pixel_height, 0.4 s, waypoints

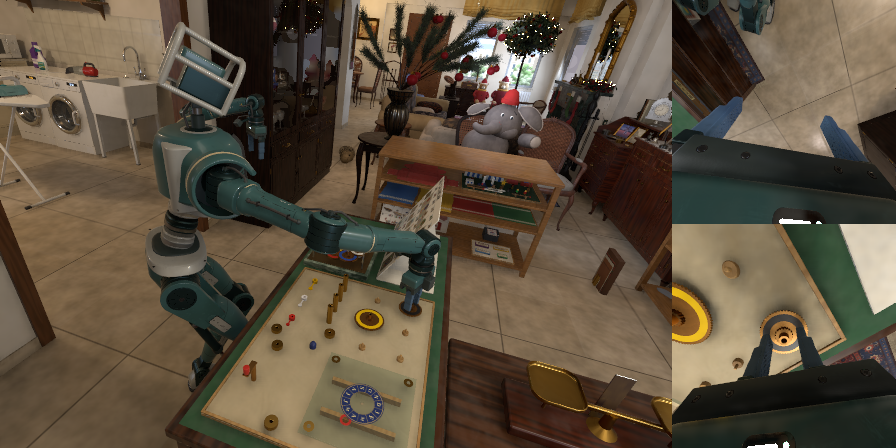R 285 674 800, 1 100 1, 67 -1 74, 34. L -308 472 1482, 0 100 -1, -53 0 84, 110. Base. Camera 714, 4 47 88, 100 -9 0

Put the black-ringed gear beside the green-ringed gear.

R411302040500500500466 L255151242 B500500500
